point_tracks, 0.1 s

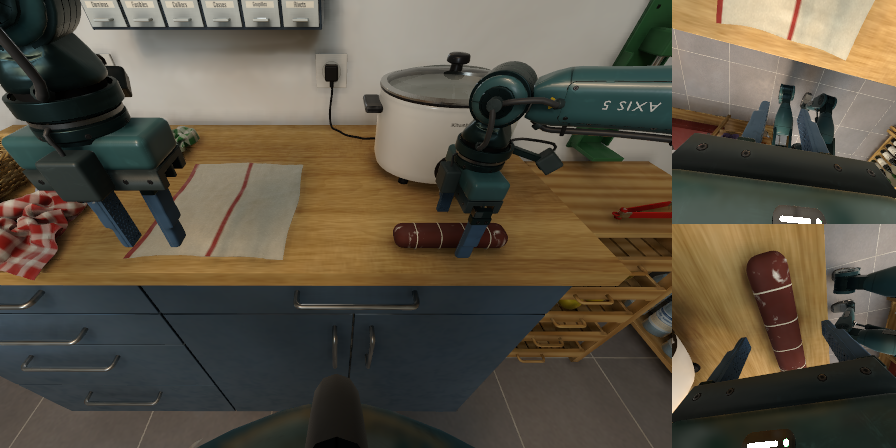R 194 3 473, 0 74 67, 0 67 -74, 100. L -202 10 312, 0 74 67, 100 0 0, 40. Base. Head 0 42. Camera 1258, 0 -74 -67
0: (476.5, 160.6, 0.392)
1: (442.0, 202.3, 0.517)
2: (464.0, 251.6, 0.429)
10: (86.4, 126.2, 0.232)
11: (178.0, 232.3, 0.312)
12: (123.1, 232.3, 0.312)
base: (0.000, 0.000, 0.000)
head: (0.001, 0.733)

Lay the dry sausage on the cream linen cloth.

0: (475.6, 162.4, 0.395)
1: (441.5, 203.5, 0.520)
2: (463.3, 252.7, 0.431)
10: (87.4, 126.5, 0.232)
11: (178.6, 232.3, 0.313)
12: (123.7, 232.4, 0.313)
